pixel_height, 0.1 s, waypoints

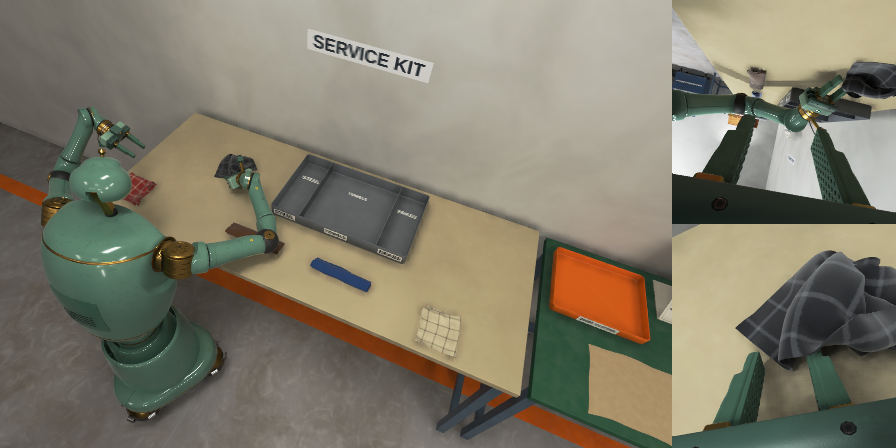R -389 1258 1247, -57 53 63, 75 1 67, 36. L -738 1091 1205, 82 48 -31, 36 0 93, 51. Base. Camera 1287, 5 78 62, 100 -7 0

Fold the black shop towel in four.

R230175027500501500500 L136149195500499501500 B500499500
